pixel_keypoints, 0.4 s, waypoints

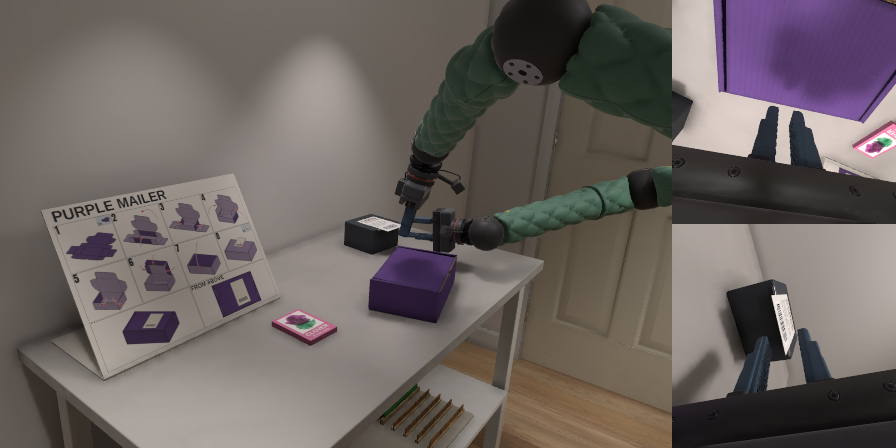R 206 10 1438, -86 -7 51, -5 -97 -23, 30. L 160 14 1209, -23 90 37, -35 27 -89, 14. Base. Camera 1347, 4 -95 -31

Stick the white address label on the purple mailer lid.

R614510499 L581436498565510499568504499 B500500500
